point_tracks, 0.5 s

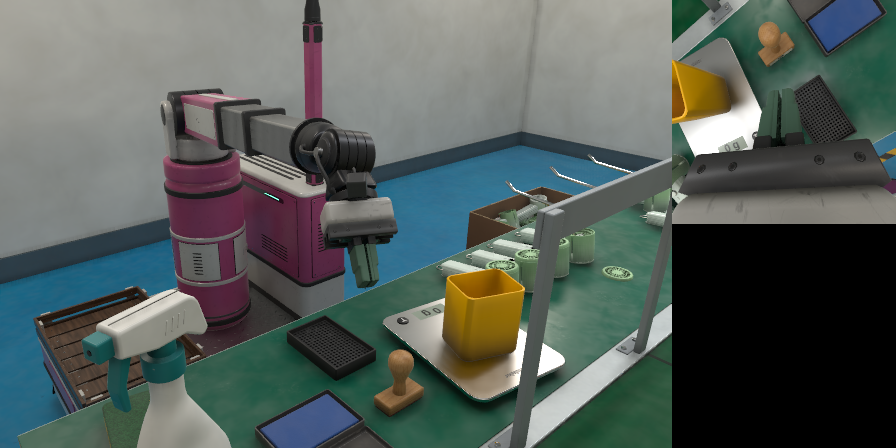R 42 71 756, 15 94 -32, -97 9 -21, 2. Camera 1230, 0 -92 -38
0: (351.5, 193.7, 0.794)
1: (373.5, 274.3, 0.758)
2: (358.2, 276.0, 0.754)

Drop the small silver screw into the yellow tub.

0: (421.9, 168.6, 0.777)
1: (450.1, 249.1, 0.740)
2: (436.3, 250.9, 0.735)
